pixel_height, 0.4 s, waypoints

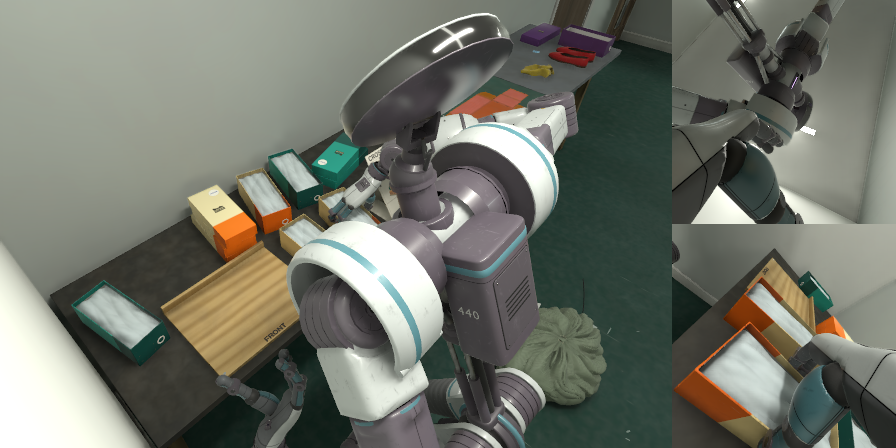R 58 1026 1105, -15 96 24, -83 1 -56, 98, tips 26 3 155, 30 122 154, 5 121 154. L -151 795 421, -51 -82 27, -85 52 -3, 119, tips 21 14 152, 30 -130 154, 6 -130 154. Base. Camera 1100, 0 70 72, 100 0 0

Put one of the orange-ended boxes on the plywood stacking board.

R351205116500500501485t502518501i501492501m500491500 L253371305t500500500i500500500m500500500 B500500500
